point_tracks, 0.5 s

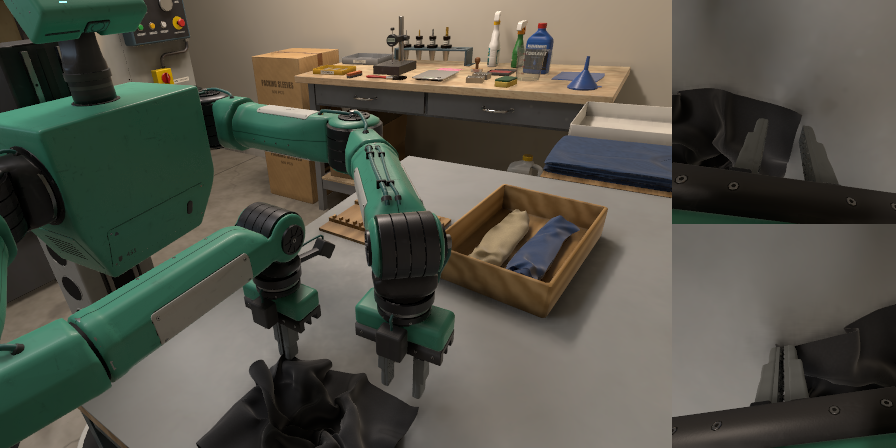R -75 194 682, 6 88 47, 80 23 -55, 3. L 88 206 574, 6 88 47, 85 20 -49, 33. Base. Camera 514, -6 -88 -48
0: (277.8, 284.6, 0.626)
1: (281.9, 344.3, 0.688)
2: (292.7, 350.0, 0.676)
10: (402.9, 307.4, 0.518)
11: (421.1, 387.0, 0.561)
12: (383.9, 371.8, 0.587)
base: (0.000, 0.000, 0.000)

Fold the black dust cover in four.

0: (273.7, 282.3, 0.629)
1: (276.8, 341.6, 0.692)
2: (289.0, 347.6, 0.679)
10: (395.3, 310.0, 0.523)
11: (413.7, 388.6, 0.567)
12: (377.1, 373.5, 0.593)
